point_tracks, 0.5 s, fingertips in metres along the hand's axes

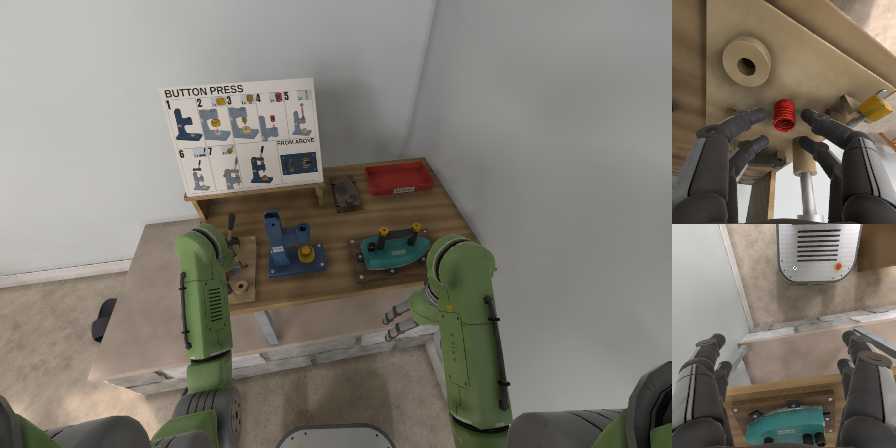R 188 228 609, 0 66 75, -100 2 -2, 126, tips 18 -74 147, 18 74 147, -18 74 147, -18 -74 147. L -328 136 783, -23 36 91, -82 43 -38, 36, tips 19 26 147, 18 -26 147, -18 -26 147, -18 26 147. Base. Camera 706, 0 -66 -75
0: (435.2, 302.1, 0.519)
1: (453.2, 325.4, 0.610)
2: (387.3, 327.4, 0.607)
3 thumb: (0.018, -0.074, 0.147)
4 index: (0.018, 0.074, 0.147)
5 middle: (-0.018, 0.074, 0.147)
6 ring: (-0.018, -0.074, 0.147)
10: (211.8, 261.1, 0.674)
11: (209.4, 275.9, 0.772)
12: (228.7, 266.1, 0.794)
13 thumb: (0.019, 0.026, 0.147)
14 index: (0.018, -0.026, 0.147)
15 middle: (-0.018, -0.026, 0.147)
16 ring: (-0.018, 0.026, 0.147)
base: (0.000, 0.000, 0.000)

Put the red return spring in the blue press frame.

0: (435.1, 302.1, 0.519)
1: (453.1, 325.4, 0.610)
2: (387.2, 327.3, 0.607)
10: (211.8, 261.2, 0.674)
11: (212.3, 274.4, 0.776)
12: (225.8, 267.5, 0.790)
13 thumb: (0.019, 0.020, 0.147)
14 index: (0.018, -0.021, 0.147)
15 middle: (-0.018, -0.020, 0.147)
16 ring: (-0.018, 0.020, 0.147)
